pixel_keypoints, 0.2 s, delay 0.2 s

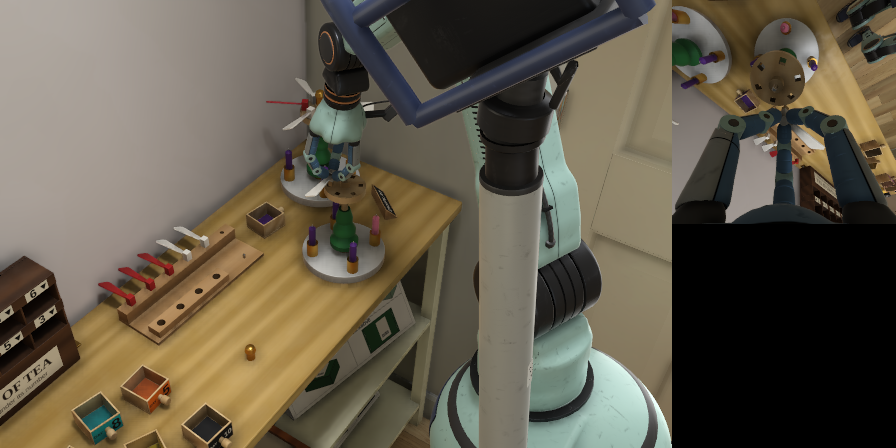R -7 -93 1351, -11 70 70, -24 67 -70, 8, tips 0 -12 146, 10 6 145, -11 7 146. Base. Camera 1815, 1 -76 -65

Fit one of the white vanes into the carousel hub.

R509338500502415498500427501t500517490i479490486m523484483 B500500500
